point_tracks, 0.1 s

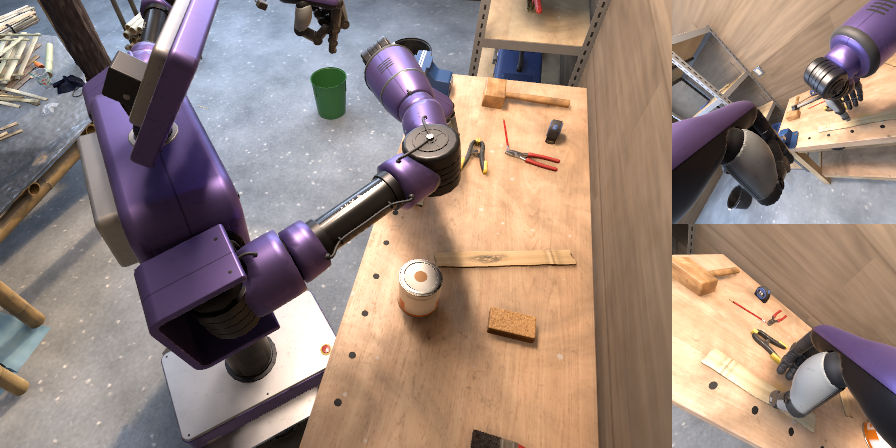R 299 -263 1455, 8 65 76, 95 19 -27, 42, tips 27 48 218, 37 116 219, 7 116 219, -22 117 213, -48 121 191. L -12 -557 1410, 24 57 78, -94 32 6, 0, tips 36 -76 141, 31 -80 217, 10 -76 130, -18 -71 116, -39 -68 105. Camera 1086, -8 -62 -78
0: (430.3, 110.6, 1.364)
1: (417.8, 140.3, 1.463)
2: (437.0, 143.0, 1.447)
3: (0.027, 0.048, 0.218)
4: (0.037, 0.116, 0.219)
5: (0.007, 0.116, 0.219)
6: (-0.022, 0.117, 0.213)
7: (-0.048, 0.121, 0.191)
10: (320.9, 9.2, 1.316)
11: (328.1, 46.5, 1.411)
12: (334.2, 44.2, 1.410)
13: (0.036, -0.076, 0.141)
14: (0.031, -0.080, 0.217)
15: (0.010, -0.076, 0.130)
16: (-0.018, -0.071, 0.116)
17: (-0.039, -0.068, 0.105)

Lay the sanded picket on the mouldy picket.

0: (428.8, 115.0, 1.375)
1: (417.0, 143.6, 1.476)
2: (436.3, 146.1, 1.459)
3: (0.027, 0.047, 0.218)
5: (0.007, 0.116, 0.220)
10: (320.8, 9.3, 1.315)
11: (328.1, 46.6, 1.409)
12: (334.1, 44.4, 1.408)
13: (0.036, -0.078, 0.140)
14: (0.030, -0.084, 0.218)
17: (-0.039, -0.068, 0.104)
